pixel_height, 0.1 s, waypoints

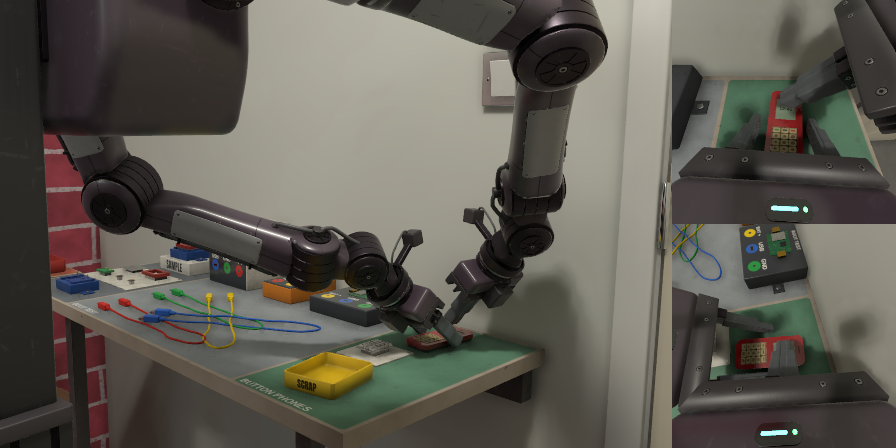R 193 315 1109, -39 77 51, 80 1 60, 0. L 164 340 1095, 60 66 45, 60 0 -80, 66. Base. Camera 359, 0 15 99, 100 0 0

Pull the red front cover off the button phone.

R452316041501500500501 L436332019500501499460 B500499500
